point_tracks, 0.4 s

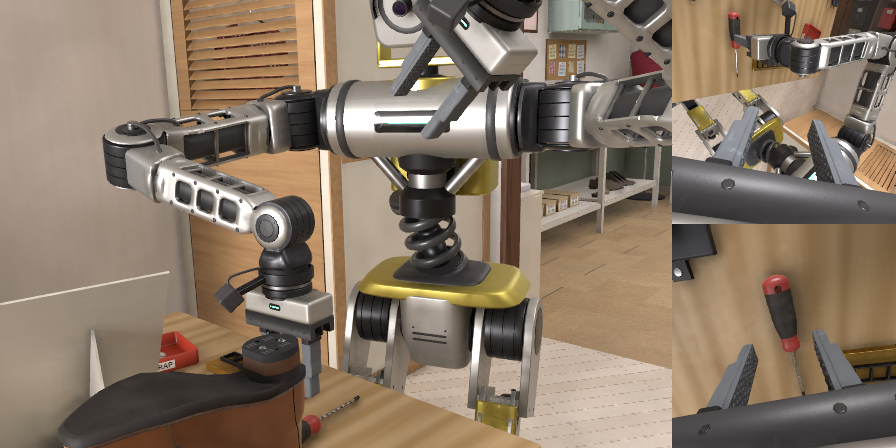R -56 202 862, 4 98 21, -78 -10 61, 55. L 84 -120 674, -43 59 68, -48 -79 38, 50. Base. Camera 470, -4 -98 -21
0: (286.4, 290.5, 0.837)
1: (313.6, 386.3, 0.839)
2: (270.5, 372.3, 0.885)
10: (487.4, 8.4, 0.593)
11: (400.1, 80.4, 0.688)
12: (436.7, 130.0, 0.661)
base: (0.000, 0.000, 0.000)

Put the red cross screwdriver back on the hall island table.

0: (283.0, 240.7, 0.823)
1: (310.7, 338.1, 0.825)
2: (267.1, 326.3, 0.871)
10: (487.2, 8.3, 0.592)
11: (400.1, 80.4, 0.687)
12: (436.7, 130.0, 0.661)
